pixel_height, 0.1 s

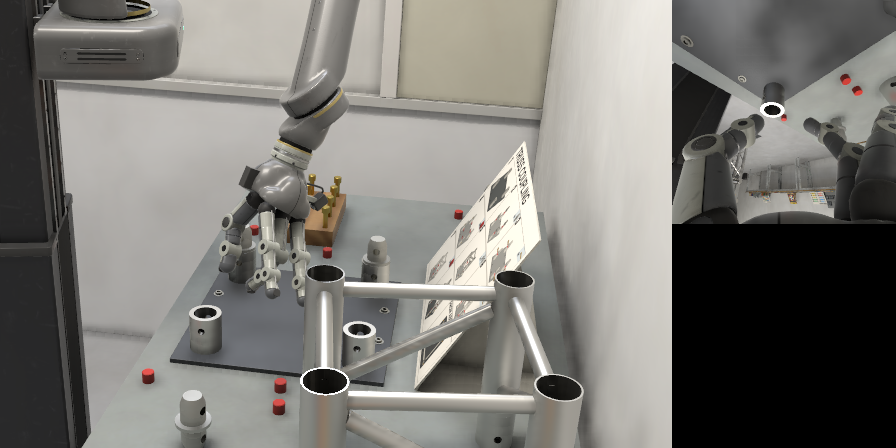R -118 637 1246, -37 89 -28, 58 -2 -81, 54, tips 0 -39 176, 30 123 159, 0 38 178, -30 122 159. Base. Camera 775, 2 41 91, 100 -4 0

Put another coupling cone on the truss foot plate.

R236281140503516493501t500500500i500503497m500500500r500503497 B500500500
